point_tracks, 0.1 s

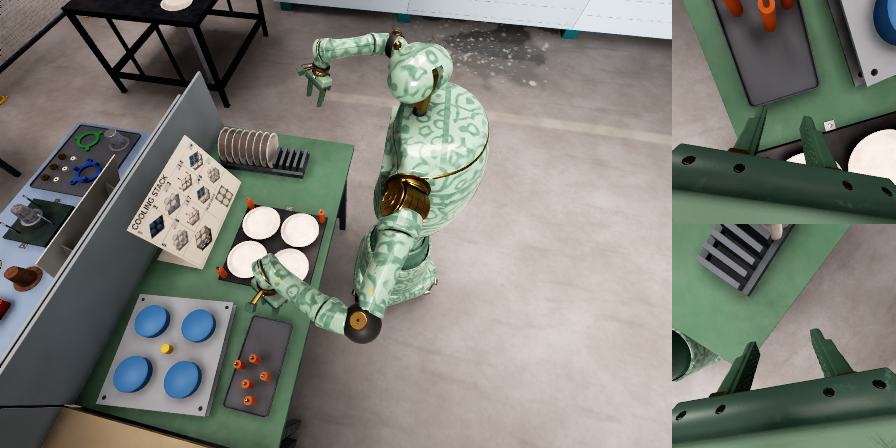R -92 -529 1335, -24 53 82, -61 -74 30, 63. L -210 262 1009, -13 66 74, -75 -56 37, 42. Base. Camera 1127, -2 -49 -87
0: (318.9, 71.6, 1.237)
1: (319.1, 103.8, 1.323)
2: (307.6, 91.6, 1.348)
10: (268.2, 285.9, 0.920)
11: (262.8, 299.0, 1.020)
12: (275.8, 311.6, 0.997)
base: (0.000, 0.000, 0.000)

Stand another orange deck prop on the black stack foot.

0: (318.8, 71.6, 1.238)
1: (319.1, 103.8, 1.323)
2: (307.5, 91.6, 1.348)
10: (260.6, 302.6, 0.903)
11: (254.3, 316.3, 0.999)
12: (268.9, 328.0, 0.979)
